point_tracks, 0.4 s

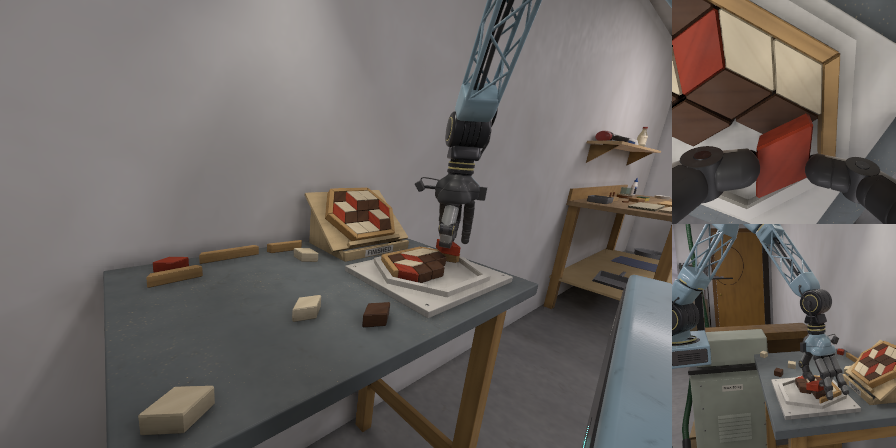R 287 50 785, -7 97 25, 48 -19 85, 31, tips 0 -29 157, 30 103 174, 0 25 160, -30 94 176. Base. Camera 295, 7 -97 -24
0: (455.1, 196.0, 0.755)
1: (445.6, 244.9, 0.763)
2: (449.0, 240.1, 0.807)
3: (0.000, -0.029, 0.157)
4: (0.030, 0.103, 0.174)
5: (0.000, 0.025, 0.160)
6: (-0.030, 0.094, 0.176)
base: (0.000, 0.000, 0.000)

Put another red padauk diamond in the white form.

0: (463.1, 197.2, 0.759)
1: (454.7, 245.2, 0.773)
2: (455.6, 241.6, 0.804)
3: (0.000, -0.025, 0.156)
4: (0.030, 0.107, 0.170)
5: (0.000, 0.019, 0.158)
